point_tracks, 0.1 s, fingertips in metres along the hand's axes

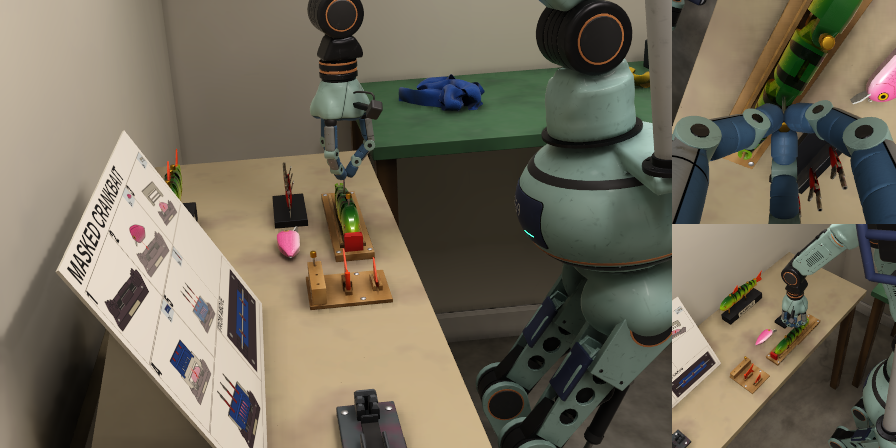R 12 -88 1430, 5 93 37, -99 9 -7, 3, tips 0 -9 146, 8 4 146, -9 5 146. Base. Camera 1398, -6 -92 -38
0: (338.7, 95.7, 1.386)
1: (349.6, 167.8, 1.431)
2: (335.6, 169.0, 1.429)
3 thumb: (0.000, -0.009, 0.146)
4 index: (0.008, 0.004, 0.146)
5 middle: (-0.009, 0.005, 0.146)
base: (0.000, 0.000, 0.000)

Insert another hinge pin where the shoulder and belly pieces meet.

0: (339.4, 99.5, 1.387)
1: (349.4, 171.5, 1.433)
2: (337.1, 172.5, 1.431)
3 thumb: (0.000, 0.004, 0.139)
4 index: (-0.009, -0.005, 0.134)
5 middle: (0.007, -0.004, 0.135)
